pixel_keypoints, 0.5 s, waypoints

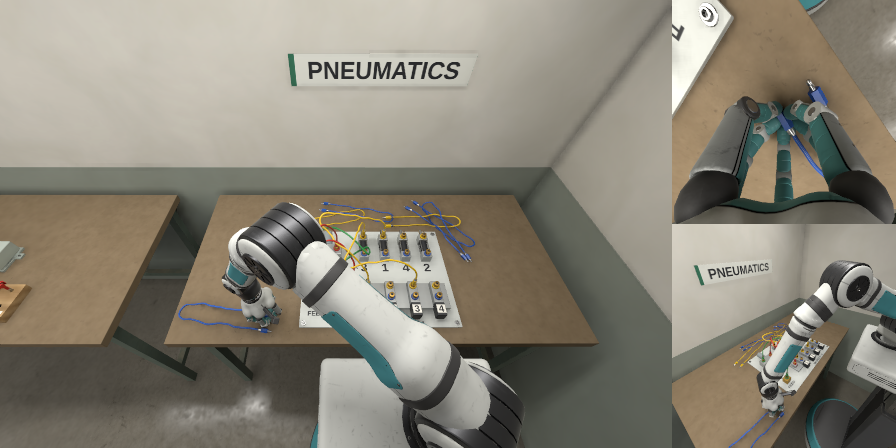R -229 306 937, 12 65 75, -98 -3 18, 20, tips 0 -17 147, 12 -3 146, 11 14 146, -11 15 146, -12 -3 146. Base. Camera 933, 0 -64 -77

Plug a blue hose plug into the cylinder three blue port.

R419608487434632490427631487t500511494i488503493m492491494r508491494l513502493
